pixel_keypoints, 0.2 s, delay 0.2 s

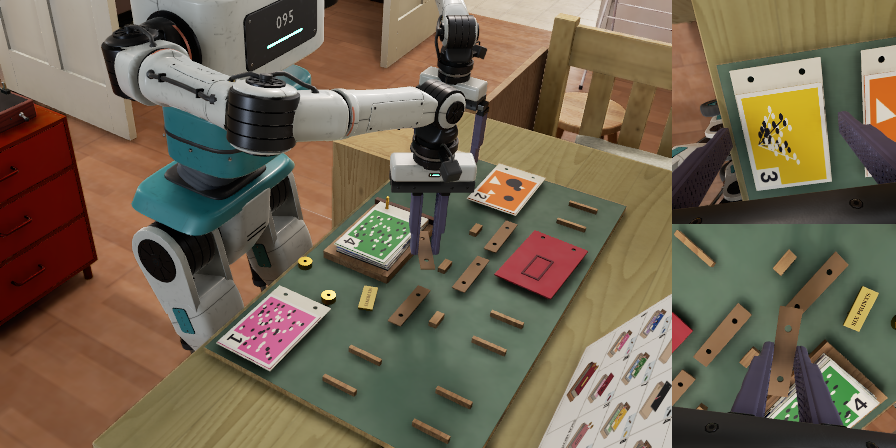R 148 35 1241, -1 82 58, -100 0 -2, 23. L 230 -157 1567, -2 81 59, 84 33 -44, 119. Base. Camera 844, 1 -81 -58

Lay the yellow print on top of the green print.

R579394562582478565566486554 L613311500 B500500500
